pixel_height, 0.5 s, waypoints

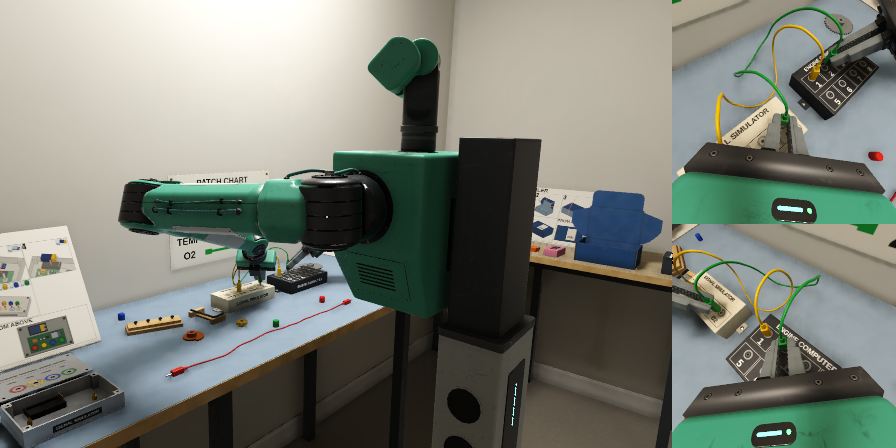R -142 431 1551, -71 69 -12, -17 0 98, 11. L -224 430 1403, -1 71 71, 100 1 0, 11. Base. Camera 504, 0 18 98, 100 -3 0

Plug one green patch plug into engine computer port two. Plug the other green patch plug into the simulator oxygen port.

R290264068500500500489 L259275073499500500489 B500500500
